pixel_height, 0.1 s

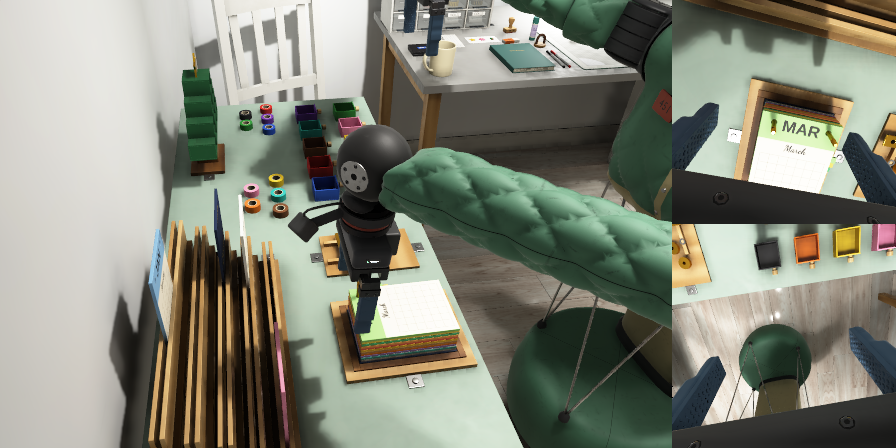R 159 371 1025, 0 100 0, -24 0 97, 110. L 30 552 544, -9 100 -1, -17 0 99, 110. Camera 684, 1 62 78, 100 -1 0

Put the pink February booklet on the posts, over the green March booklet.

R419036314500500500500 L346298138496500519500
